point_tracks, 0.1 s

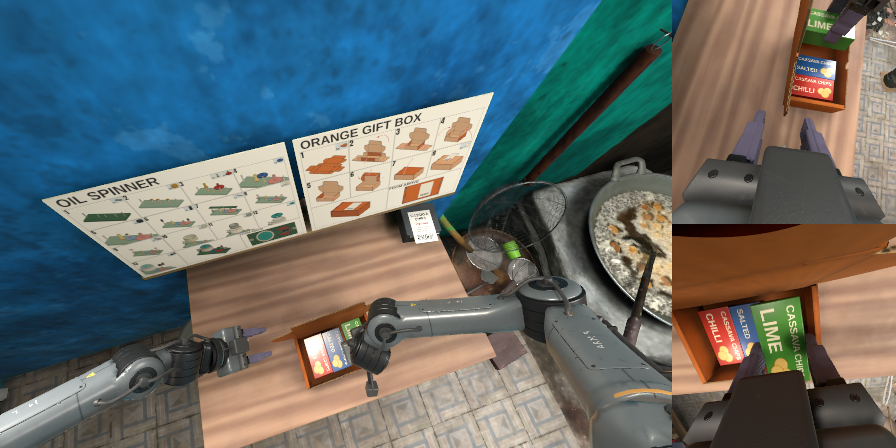R 60 325 816, -5 29 96, 94 -31 15, 55. L -187 302 758, 56 14 81, 32 87 -38, 49. Base. Head -12 66. Camera 1843, 0 -41 -91
0: (363.1, 346.5, 0.702)
1: (344.0, 346.8, 0.811)
2: (369.4, 336.8, 0.822)
10: (219.7, 351.8, 0.661)
11: (264.3, 356.1, 0.745)
12: (258.1, 328.5, 0.771)
base: (0.000, 0.000, 0.000)
head: (-0.210, 1.151)

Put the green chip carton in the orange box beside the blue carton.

0: (362.8, 346.7, 0.734)
1: (344.4, 347.0, 0.842)
2: (368.1, 337.7, 0.854)
10: (219.7, 351.9, 0.661)
11: (264.3, 356.2, 0.745)
12: (258.1, 328.6, 0.771)
